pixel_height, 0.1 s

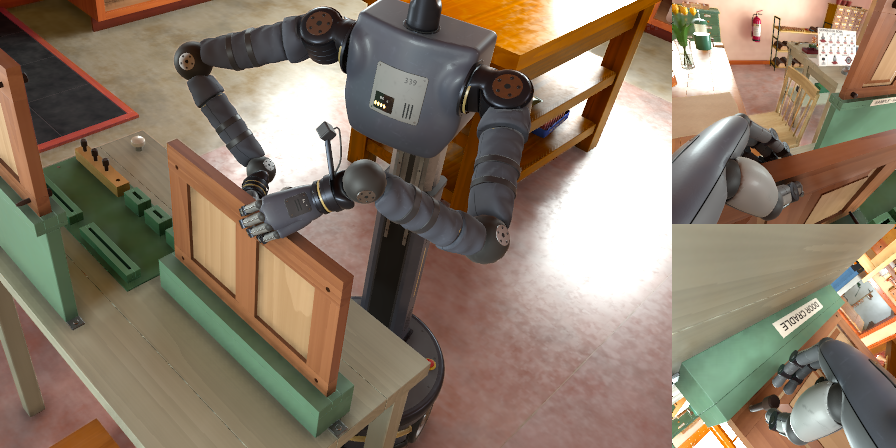R -157 1091 1197, -71 0 -70, 66 34 -67, 23, tips 15 28 125, 24 65 125, 6 66 125, -10 40 65, -21 39 60. L -66 814 969, -49 70 52, 76 6 64, 18, tips 17 -31 124, 22 -65 126, 5 -63 125, -12 -62 121, -26 -60 108. Base. Camera 1194, 6 65 76, 100 -10 0

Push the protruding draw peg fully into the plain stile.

R222237102500500500501t500500500i500500500m500500500r500500500l500500500 L254212377500500499485t501468486i499519494m500508496r500505498l500501500
